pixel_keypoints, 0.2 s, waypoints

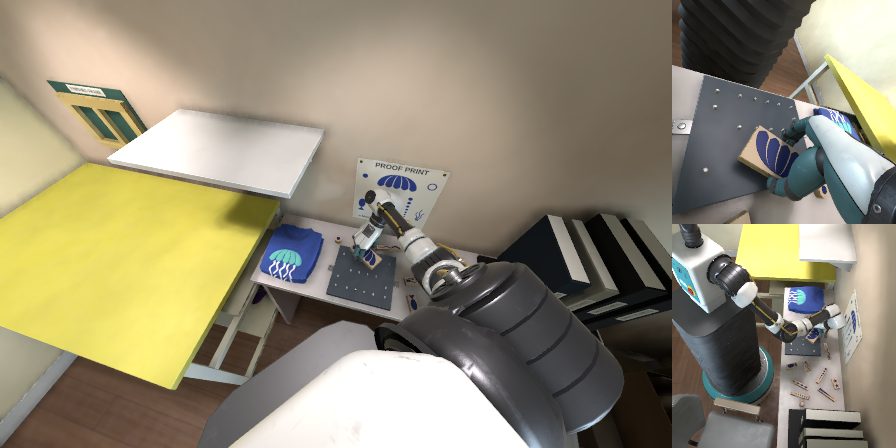R 112 113 862, 0 61 79, -74 53 -41, 51, tips 15 13 124, 24 79 125, 7 79 125, -10 43 56, -22 41 51. Base. Head -34 52. Camera 806, 0 -61 -79

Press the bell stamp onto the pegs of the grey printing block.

R533517498532535499526552498t501518498i499492499m499491498r500499500l500500500 B500500500 E501500
